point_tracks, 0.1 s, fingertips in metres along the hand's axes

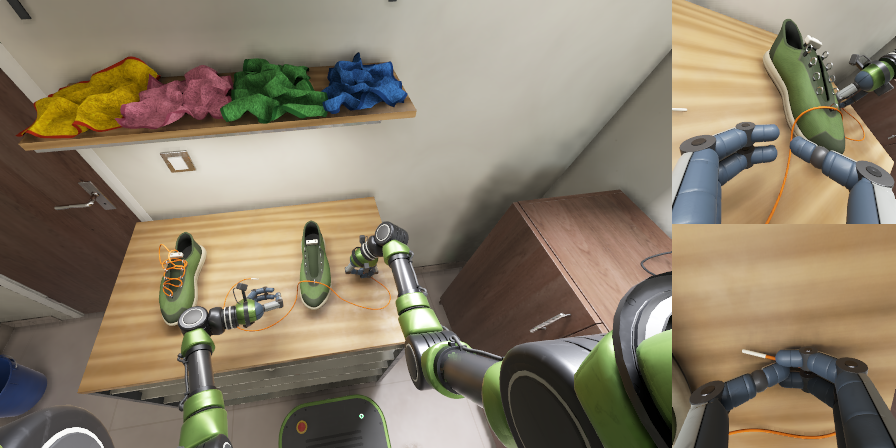R 89 177 987, 0 60 80, 99 -9 7, 0, tips 0 -4 128, 12 1 130, -12 0 130. L -184 216 876, 55 -24 80, 83 5 -55, 10, tips 0 14 130, 12 -13 131, -12 -13 131. Base. Camera 1785, 0 -60 -80
0: (363.3, 256.1, 0.891)
1: (357.6, 273.6, 0.987)
2: (363.2, 273.0, 0.988)
3 thumb: (0.000, -0.004, 0.128)
4 index: (0.012, 0.001, 0.130)
5 middle: (-0.012, 0.000, 0.130)
10: (244.9, 311.0, 0.780)
11: (279.3, 293.1, 0.868)
12: (272.4, 291.3, 0.885)
13 thumb: (0.000, 0.014, 0.130)
14 index: (0.012, -0.013, 0.131)
15 middle: (-0.012, -0.013, 0.131)
base: (0.000, 0.000, 0.000)

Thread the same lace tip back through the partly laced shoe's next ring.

0: (365.2, 252.1, 0.841)
1: (358.4, 270.2, 0.937)
2: (364.2, 269.4, 0.940)
3 thumb: (0.000, 0.006, 0.121)
4 index: (0.012, -0.008, 0.125)
5 middle: (-0.012, -0.008, 0.124)
10: (244.9, 311.2, 0.780)
11: (279.3, 293.2, 0.868)
12: (272.4, 291.4, 0.884)
15 middle: (-0.012, -0.014, 0.131)
